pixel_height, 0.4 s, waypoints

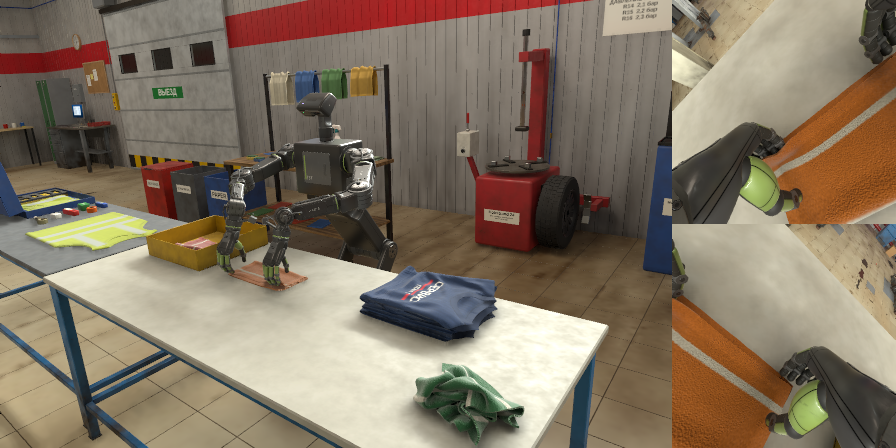R -429 688 1808, 19 95 25, -58 31 -75, 55, tips 15 11 124, 21 81 126, 4 82 125, -13 82 122, -28 84 109. L -250 691 1678, 23 95 23, 65 -32 69, 56, tips 15 -12 124, 21 -82 125, 4 -82 125, -13 -83 122, -28 -84 109. Base. Camera 729, -2 29 96, 100 6 0

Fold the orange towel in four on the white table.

R239253080487500510501t500500500i500500500m500500500r500500500l500500500 L278264078488500512501t500500500i500499500m500500500r500500500l500500500 B500500500
